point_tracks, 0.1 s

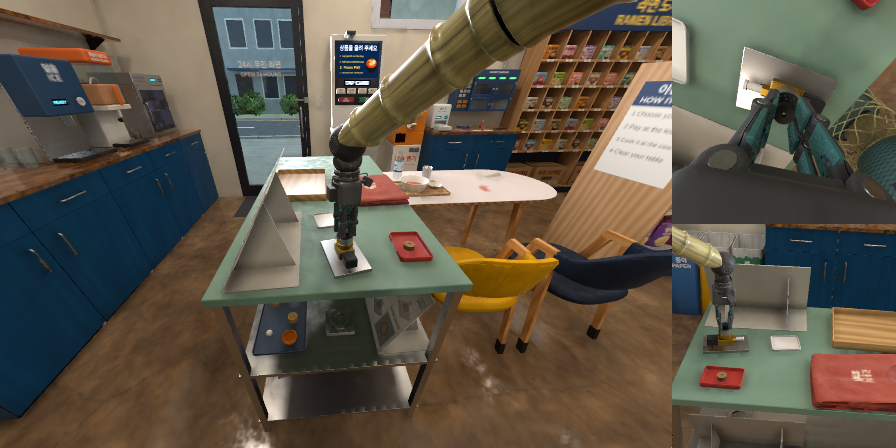R 25 12 635, -1 86 51, 31 49 -81, 23. Camera 442, 0 -86 -51
0: (345.3, 187.5, 0.573)
1: (341.3, 223.5, 0.653)
2: (346.5, 231.2, 0.617)

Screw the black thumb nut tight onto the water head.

0: (345.5, 187.5, 0.574)
1: (342.2, 224.4, 0.649)
2: (346.5, 230.3, 0.622)
